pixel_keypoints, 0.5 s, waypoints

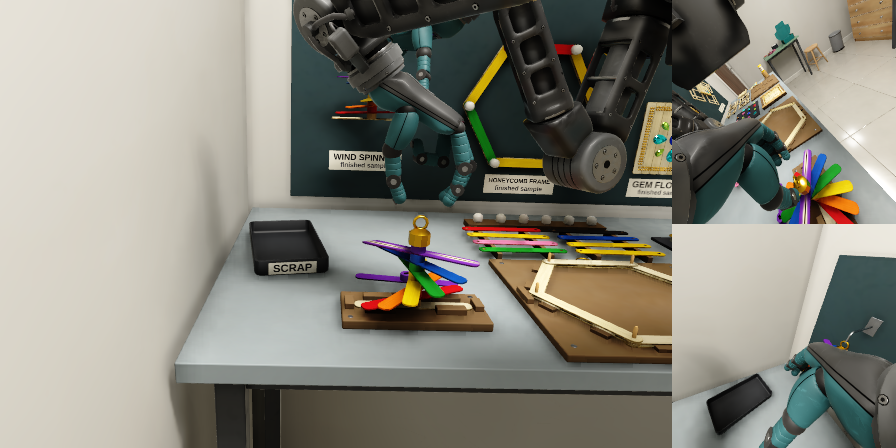R 87 -212 771, -31 95 2, -69 -25 68, 96, tips 15 -12 123, 21 106 124, 4 106 125, -13 107 122. L 102 -36 584, -3 95 30, -100 -1 -4, 41, tips 15 -19 124, 24 -75 125, 6 -75 125, -10 -40 66. Camera 300, 3 -95 -31

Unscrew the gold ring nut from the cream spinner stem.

L590361526555506546609518505t500501500i500501500m500501500r500500499
